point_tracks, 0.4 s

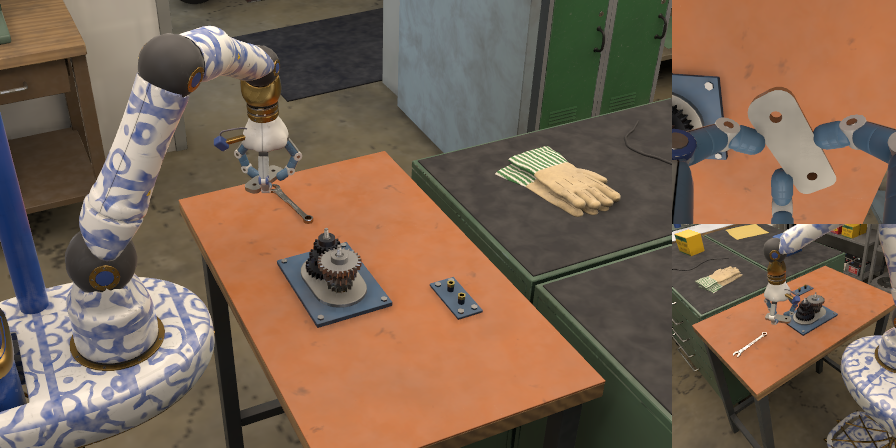R -132 -82 1798, 3 82 58, 5 -58 82, 39, tips 0 -25 132, 29 17 133, -21 11 132. Base. Camera 1078, -2 -82 -57
0: (263.6, 128.2, 1.729)
1: (266.5, 189.6, 1.774)
2: (269.7, 173.6, 1.822)
3: (0.000, -0.025, 0.132)
4: (0.029, 0.017, 0.133)
5: (-0.021, 0.011, 0.132)
base: (0.000, 0.000, 0.000)

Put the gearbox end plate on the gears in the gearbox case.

0: (299.7, 146.5, 1.670)
1: (306.6, 207.1, 1.721)
2: (298.9, 195.3, 1.755)
3: (0.000, -0.023, 0.131)
4: (0.021, 0.012, 0.130)
5: (-0.016, 0.013, 0.130)
